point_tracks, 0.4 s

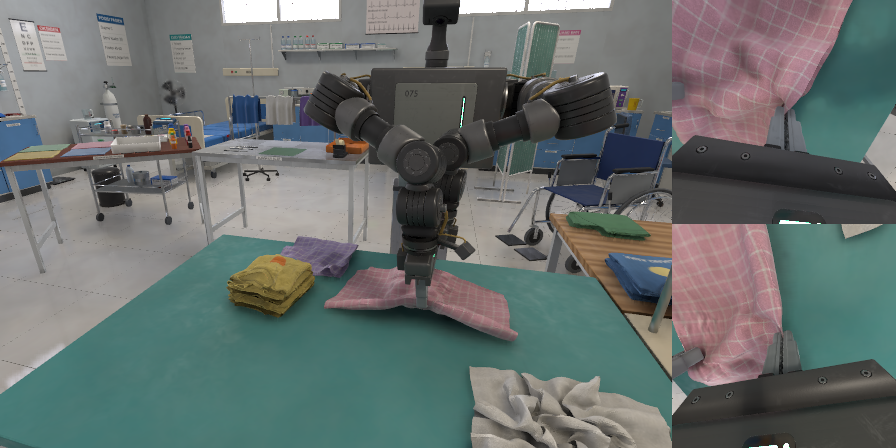R 177 157 770, 11 91 41, -32 42 -85, 2. L 224 106 899, -10 94 32, 31 -28 91, 3. Base. Camera 1277, 0 -93 -37
0: (419.8, 248.0, 0.721)
1: (421.7, 296.1, 0.779)
2: (420.4, 302.4, 0.761)
10: (438.1, 219.8, 0.860)
11: (428.9, 265.2, 0.909)
12: (428.1, 268.8, 0.889)
base: (0.000, 0.000, 0.000)

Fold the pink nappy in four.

0: (418.7, 213.1, 0.694)
1: (424.1, 265.8, 0.750)
2: (422.8, 271.4, 0.732)
10: (444.1, 190.0, 0.833)
11: (431.4, 238.4, 0.881)
12: (430.6, 241.2, 0.860)
